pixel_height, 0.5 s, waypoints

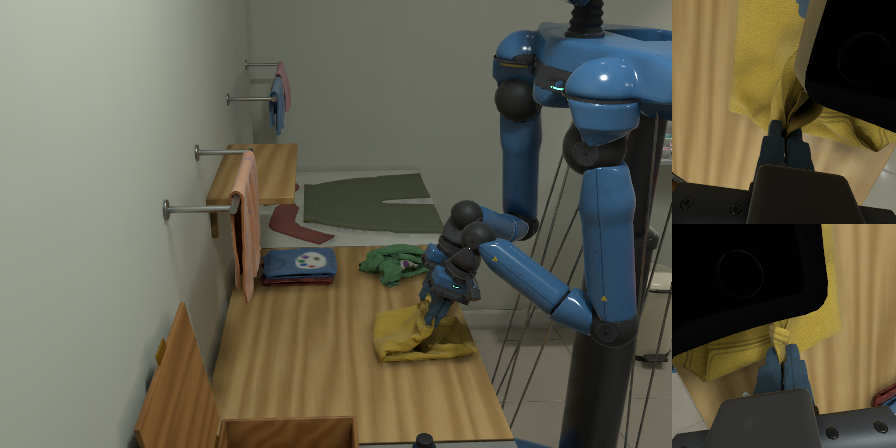R 216 806 1495, -40 91 -6, -92 -40 -1, 7. L 215 806 1381, -40 91 3, 91 40 6, 7. Base. Camera 901, 0 38 92, 100 1 0

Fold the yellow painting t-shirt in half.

R438306060500500494501 L444330061500501494501 B500500500
